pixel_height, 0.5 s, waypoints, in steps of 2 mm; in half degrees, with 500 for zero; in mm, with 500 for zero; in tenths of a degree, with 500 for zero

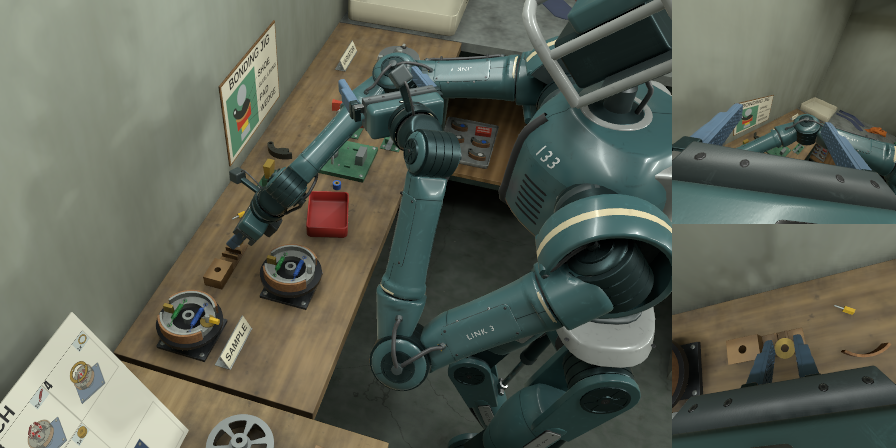R -201 1010 998, -54 82 19, 32 0 95, 27. L 73 590 926, -29 7 96, 96 -2 29, 110. Base. Camera 1888, 0 70 72, 100 0 0

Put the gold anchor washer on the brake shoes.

R275240460499500500489 L380081649 B500500500
